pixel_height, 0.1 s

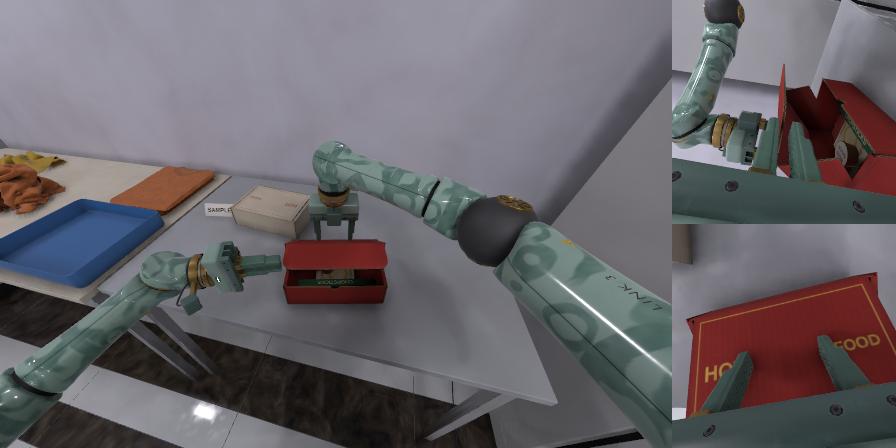R -4 399 428, 0 100 8, 100 -1 0, 70. L -126 363 302, 99 3 16, -4 100 6, 12. Base. Head 0 40. Camera 547, 0 65 76, 100 0 0

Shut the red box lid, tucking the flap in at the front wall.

R334235145500500500500 L269260193498509519498 B500500500
